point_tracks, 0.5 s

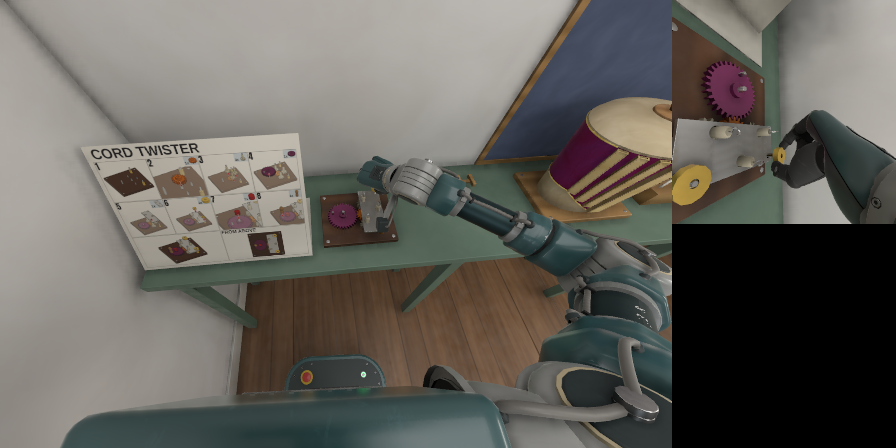R 109 -102 671, 26 7 96, -83 -49 26, 10, tips 15 29 124, 15 64 126, 7 45 63, -10 43 56, -22 42 51. Base. Camera 1361, 0 -53 -85
0: (368.8, 174.6, 0.556)
1: (379.2, 188.5, 0.667)
2: (369.6, 183.5, 0.675)
3: (0.015, 0.029, 0.124)
4: (0.015, 0.064, 0.126)
5: (0.007, 0.045, 0.063)
6: (-0.010, 0.043, 0.056)
7: (-0.022, 0.042, 0.051)
base: (0.000, 0.000, 0.000)

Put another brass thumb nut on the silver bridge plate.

0: (368.3, 177.9, 0.564)
1: (377.0, 190.2, 0.677)
2: (370.8, 187.0, 0.682)
3: (0.017, 0.040, 0.122)
4: (0.017, 0.052, 0.122)
5: (0.007, 0.044, 0.063)
6: (-0.010, 0.042, 0.056)
